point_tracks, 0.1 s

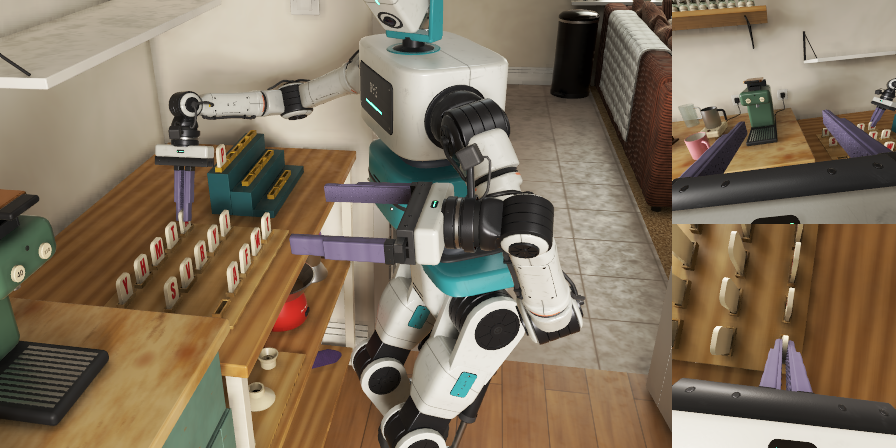R -358 -19 1635, -4 99 11, -98 -6 20, 7. L -23 -9 895, -95 -4 31, 29 -49 83, 128. Base. Camera 760, -3 -89 -45
0: (183.6, 163.9, 1.622)
1: (188.2, 215.3, 1.633)
2: (177.5, 214.6, 1.638)
10: (409.1, 219.8, 0.858)
11: (334.1, 190.3, 0.956)
12: (298.5, 245.3, 0.833)
base: (0.000, 0.000, 0.000)

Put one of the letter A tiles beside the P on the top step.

0: (183.0, 158.0, 1.616)
1: (186.2, 209.6, 1.627)
2: (178.2, 209.1, 1.631)
